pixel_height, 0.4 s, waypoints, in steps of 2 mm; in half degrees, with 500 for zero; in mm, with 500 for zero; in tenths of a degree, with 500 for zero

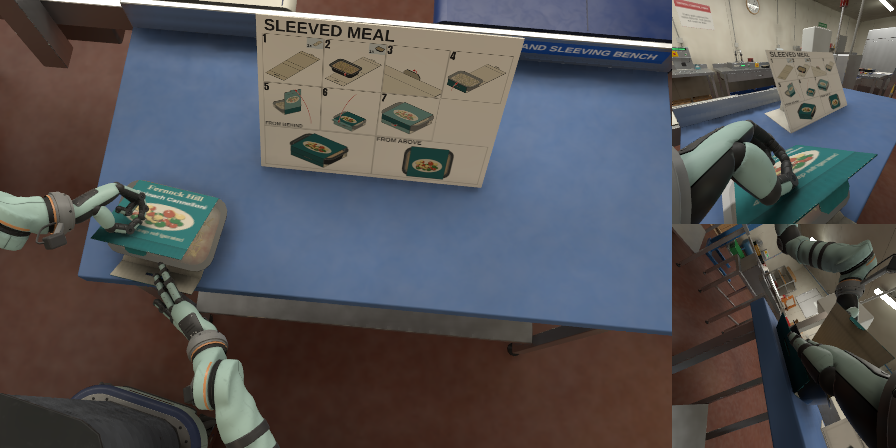R -247 1070 176, -1 86 51, -64 -40 66, 25, tips 47 87 63, 23 120 81, 4 129 86. L -309 935 288, 65 71 -28, -40 0 -92, 0, tips 15 -33 89, 16 -43 91, 6 -37 57. Base. Camera 1963, 1 96 29, 100 -1 0

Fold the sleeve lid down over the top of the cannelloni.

R194302446500500500501t500500500i500500500m499500501 L145230502t499498500i501501499m500500500
